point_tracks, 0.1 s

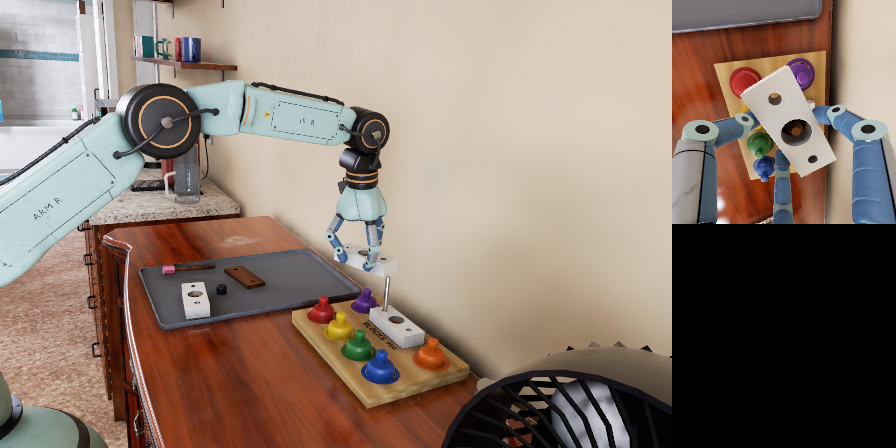R 49 65 994, 1 92 39, 99 5 -14, 56, tips 0 -34 146, 36 21 147, -29 14 145. Base. Camera 1480, 6 -95 -30
0: (360.7, 198.4, 0.947)
1: (340.8, 254.8, 1.000)
2: (379.5, 257.1, 0.989)
3: (0.000, -0.034, 0.146)
4: (0.036, 0.021, 0.147)
5: (-0.029, 0.014, 0.145)
base: (0.000, 0.000, 0.000)

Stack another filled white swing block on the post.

0: (375.6, 201.8, 0.931)
1: (360.5, 258.4, 0.986)
2: (391.0, 262.8, 0.965)
3: (0.000, -0.027, 0.145)
4: (0.021, 0.010, 0.143)
5: (-0.019, 0.015, 0.143)
